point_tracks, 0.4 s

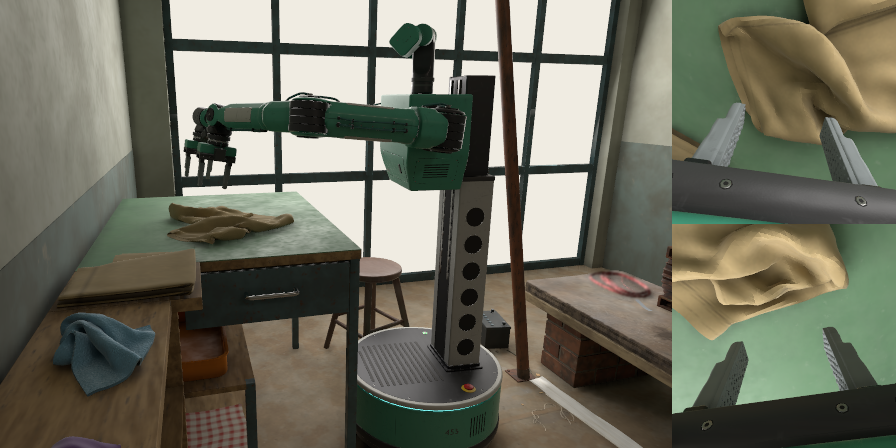R -508 -182 1810, -18 97 18, -86 -7 -51, 66. L -385 -126 1538, -17 97 17, 87 7 49, 66. Base. Camera 1225, 1 -97 -25
0: (200.8, 140.7, 1.789)
1: (208.1, 174.7, 1.832)
2: (184.7, 172.0, 1.788)
10: (216.8, 144.3, 1.517)
11: (225.2, 184.2, 1.559)
12: (197.8, 181.2, 1.516)
base: (0.000, 0.000, 0.000)

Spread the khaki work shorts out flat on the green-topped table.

0: (204.5, 137.2, 1.817)
1: (215.0, 169.5, 1.870)
2: (193.1, 169.9, 1.818)
10: (242.2, 137.6, 1.556)
11: (253.5, 175.1, 1.608)
12: (229.0, 175.8, 1.557)
